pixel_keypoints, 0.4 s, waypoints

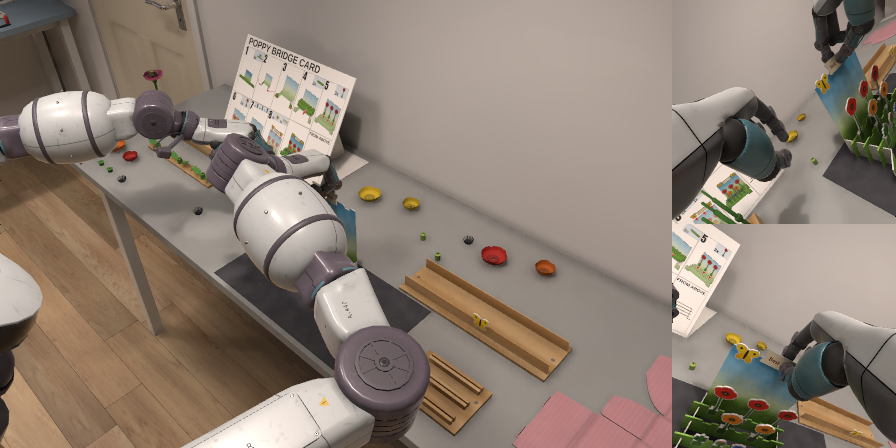R -34 -44 1210, 26 61 75, 74 -63 25, 0, tips 28 74 142, 30 93 156, 9 55 93. L -178 -118 1360, 41 65 63, -89 42 14, 0, tips 24 -60 149, 30 -96 155, 8 -54 93. Base. Camera 922, -4 -77 -64

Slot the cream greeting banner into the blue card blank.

R468405508480473505489462507t501505497i499495499m500500500 L393361500t500500500i500500500m500500500 B500500500
